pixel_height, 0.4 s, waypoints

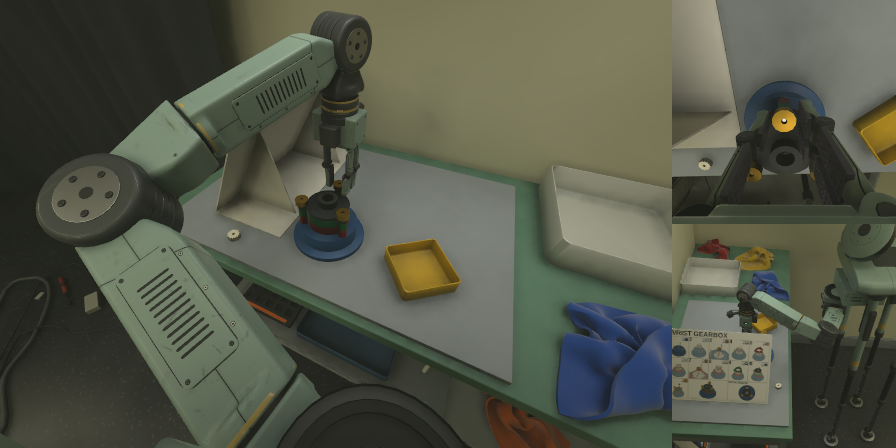R 7 331 461, 0 100 0, 88 0 -47, 31. Base. Head 18 45. Camera 458, 0 71 71, 100 0 0

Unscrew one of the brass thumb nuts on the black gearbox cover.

R338180127500561500490 B500500500 E500500
